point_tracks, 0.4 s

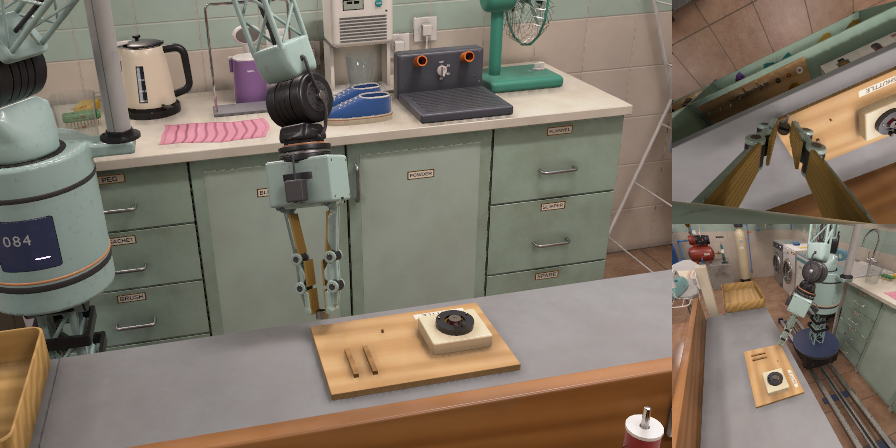R -25 128 1255, 11 99 4, 92 -9 -39, 23. Base. Camera 707, -4 -90 -43
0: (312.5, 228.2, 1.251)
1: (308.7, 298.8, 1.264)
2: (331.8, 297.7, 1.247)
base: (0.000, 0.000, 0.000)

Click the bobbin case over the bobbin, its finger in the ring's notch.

0: (317.8, 231.3, 1.227)
1: (319.8, 300.5, 1.252)
2: (329.4, 301.5, 1.240)
